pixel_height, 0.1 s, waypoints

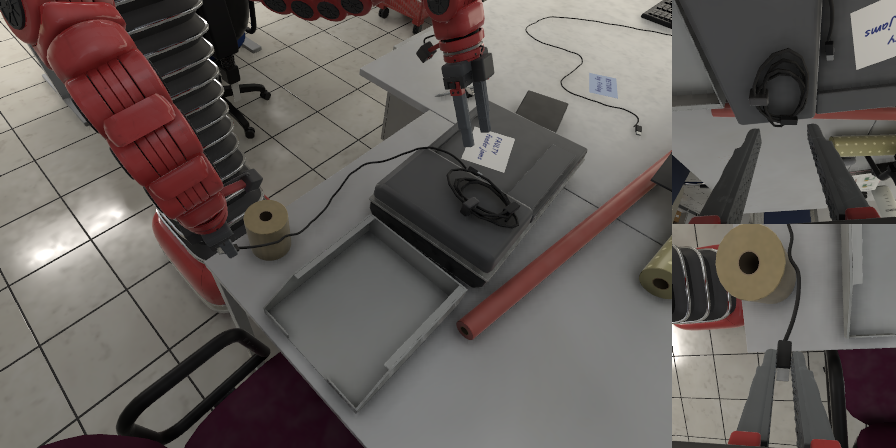R -176 580 385, 0 97 25, 54 21 -81, 14. L 267 465 564, 35 87 -34, 70 0 72, 46. Camera 730, 2 80 60, 100 -2 0

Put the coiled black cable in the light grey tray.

R198256145504500503486 L478142285491500490499
